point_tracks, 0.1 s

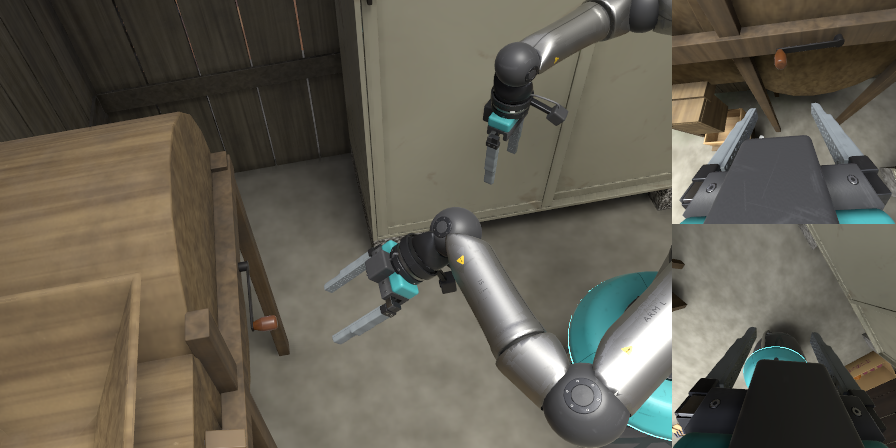R 310 -116 1207, 9 61 79, 59 -67 45, 80. L 2 131 979, -70 53 49, -15 -77 62, 80. Camera 1573, -9 -61 -79
0: (507.9, 113.6, 1.113)
1: (487.3, 178.0, 1.185)
2: (512.8, 144.5, 1.230)
10: (394.9, 270.9, 0.920)
11: (331.6, 282.2, 1.010)
12: (341.4, 338.5, 0.948)

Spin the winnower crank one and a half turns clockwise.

done
